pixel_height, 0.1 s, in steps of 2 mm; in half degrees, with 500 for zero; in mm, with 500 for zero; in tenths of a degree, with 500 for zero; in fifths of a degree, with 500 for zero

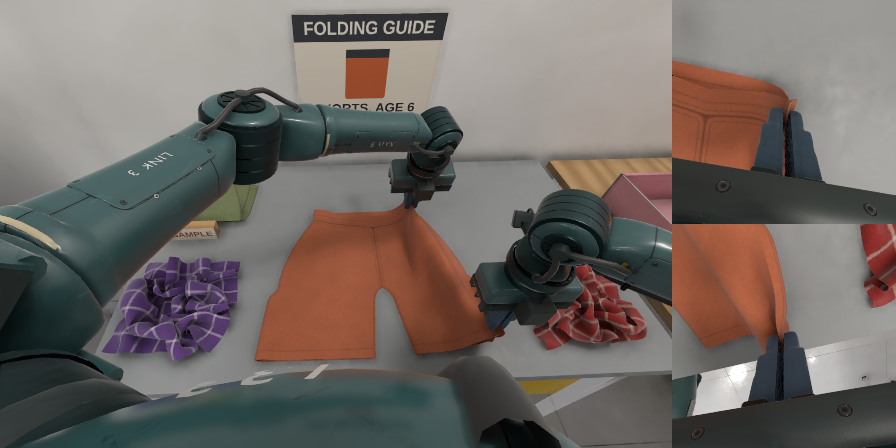R 240 454 217, 2 100 0, 100 -2 3, 3. L 159 479 495, 1 97 26, 100 -2 3, 5. Base. Head 22 48. Camera 1319, 0 74 67, 100 0 0

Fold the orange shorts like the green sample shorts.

R489314441500500498501 L407198424501500498499 B500500500
